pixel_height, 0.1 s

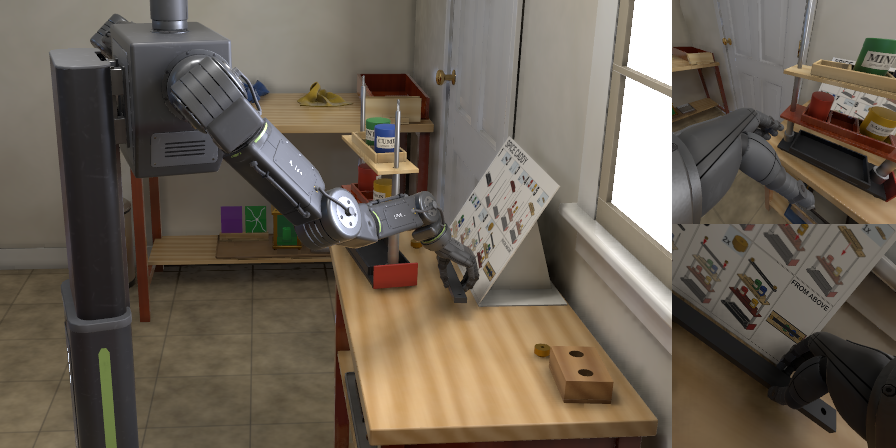R 260 748 1781, -1 99 14, 100 0 8, 22, tips 12 21 105, 18 56 105, 3 55 105, -11 54 102, -23 51 92. L -101 587 2038, 61 71 -36, -50 -1 -86, 81, tips 13 11 103, 18 -89 104, 3 -90 105, -10 -91 102, -23 -86 87. Base. Camera 796, 0 33 94, 100 -1 0

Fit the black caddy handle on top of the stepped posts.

R460265092500497500485t500512497i500492498m500497498r500499500l500500500 L288172210l499497498
